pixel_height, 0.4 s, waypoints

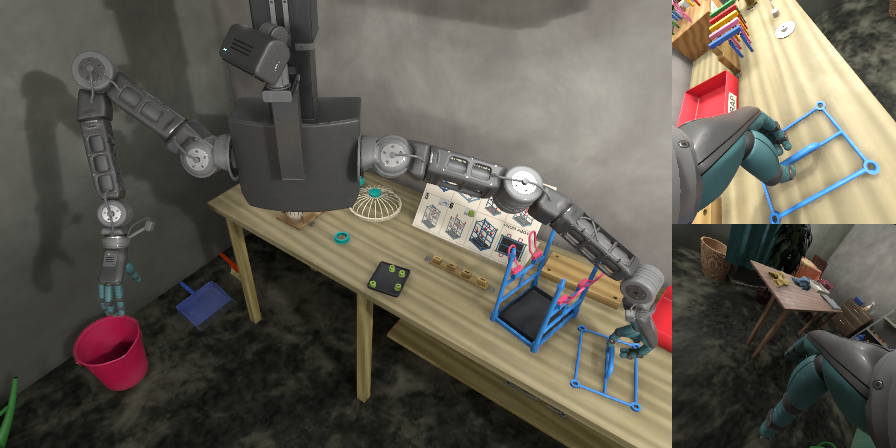R -583 870 791, 0 100 0, -7 0 -100, 96, tips 15 -12 123, 21 106 124, 4 106 125, -13 107 122. L 708 997 686, -33 93 18, -82 -38 43, 23, tips 15 -29 124, 24 -67 125, 6 -67 125, -10 -40 66. Base. Camera 1078, -2 63 78, 100 3 0

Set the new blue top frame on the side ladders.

R128294209 L613353054499500500491t500492498i500504499m500504499r499500499 B500500500
